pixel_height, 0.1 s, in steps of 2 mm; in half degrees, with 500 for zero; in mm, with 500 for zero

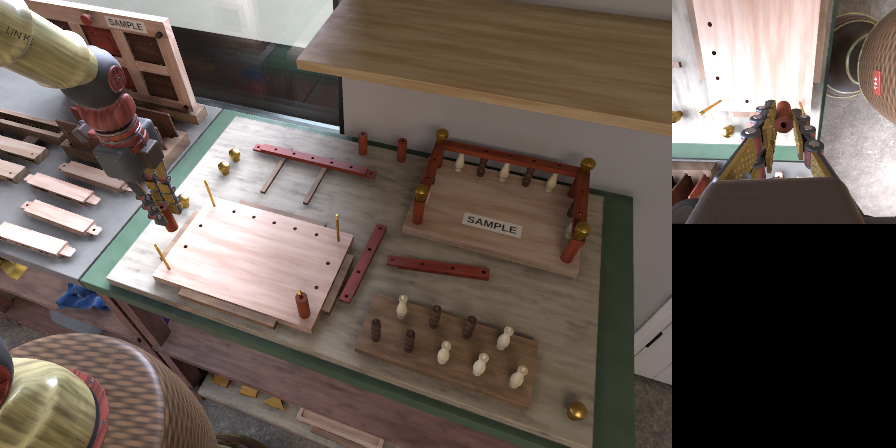R -344 626 555, 2 100 1, -30 1 -95, 19. Camera 1623, -4 77 63, 100 5 0

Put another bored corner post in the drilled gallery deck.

R143214504499506502491
